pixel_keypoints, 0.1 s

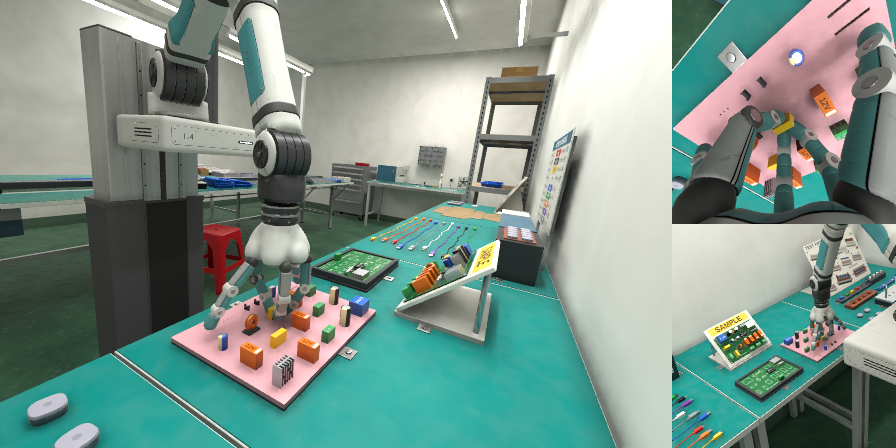R -102 141 511, -8 97 22, 86 18 -48, 9, tips 0 -12 146, 104 -34 136, 7 11 146, -7 10 147, -103 -34 137. Base. Camera 275, 9 -97 -22

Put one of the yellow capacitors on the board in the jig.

R443514495435613491444618500t500504498i496501503m498497499r502496498l504502503 B500500500
